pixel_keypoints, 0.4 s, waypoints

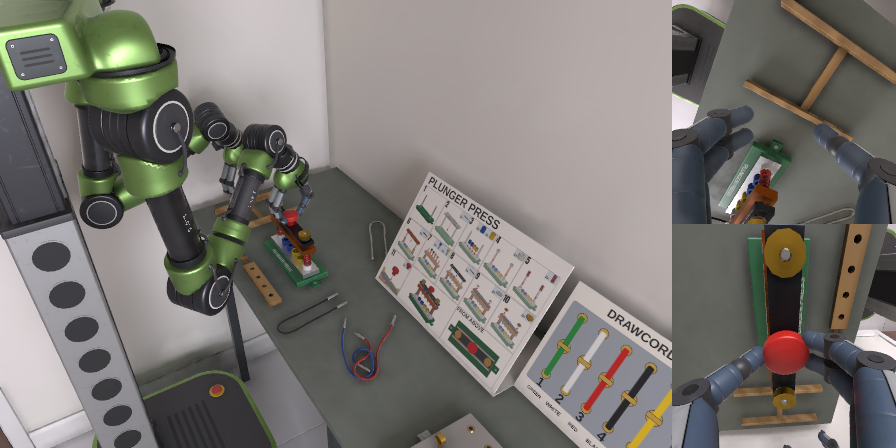R -113 -26 1369, -6 80 60, -82 30 -49, 31, tips 0 -24 144, 12 24 146, -12 25 146. L -259 -103 1523, 3 82 57, 59 -48 65, 54, tips 0 36 145, 12 -36 146, -12 -36 146. Base. Camera 1679, -4 -82 -57

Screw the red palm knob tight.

R453424496461483491447483509t500527489i500477492m500477492 L401386499415436498399451501t500500500i500500500m500500500 B500500500
